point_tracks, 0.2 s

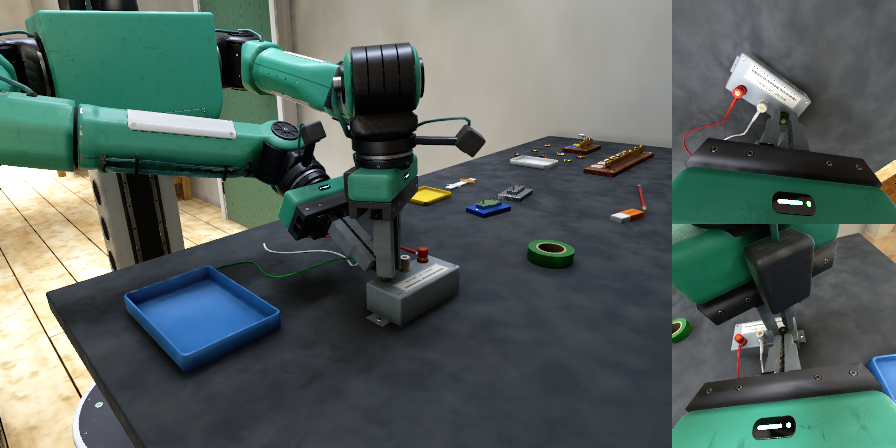R 41 42 576, 60 68 -42, -74 27 -62, 3. L 63 46 554, 8 94 34, -40 34 -85, 13. Camera 301, -4 -94 -35
0: (312.4, 193.1, 0.626)
1: (374.4, 253.8, 0.583)
2: (361.5, 259.6, 0.569)
10: (383.7, 162.9, 0.513)
11: (383.4, 267.3, 0.540)
12: (391.8, 256.1, 0.568)

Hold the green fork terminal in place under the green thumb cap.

0: (312.3, 193.3, 0.626)
1: (373.5, 254.4, 0.582)
2: (362.3, 259.4, 0.569)
10: (383.4, 163.2, 0.512)
11: (381.1, 266.5, 0.542)
12: (393.0, 258.3, 0.562)
